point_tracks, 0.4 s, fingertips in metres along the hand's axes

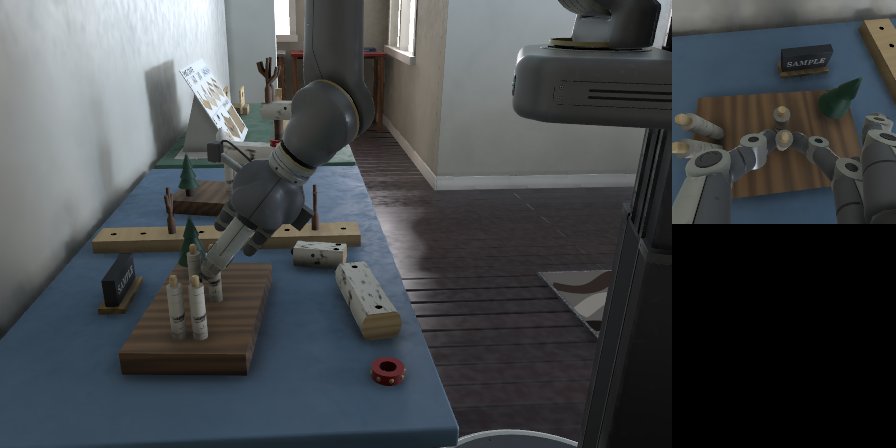R -172 52 815, -61 70 38, 15 -37 92, 12, tips 0 -19 175, 30 101 174, 0 16 178, -30 96 176. Camera 438, 0 -93 -36
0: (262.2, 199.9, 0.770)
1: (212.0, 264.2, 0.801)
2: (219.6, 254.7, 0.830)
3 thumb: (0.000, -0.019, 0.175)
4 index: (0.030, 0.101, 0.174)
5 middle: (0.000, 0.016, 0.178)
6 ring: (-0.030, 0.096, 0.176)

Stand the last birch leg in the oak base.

0: (262.1, 200.3, 0.770)
1: (211.5, 265.2, 0.799)
2: (220.1, 254.4, 0.832)
3 thumb: (0.000, -0.023, 0.175)
4 index: (0.030, 0.102, 0.174)
5 middle: (0.000, 0.019, 0.178)
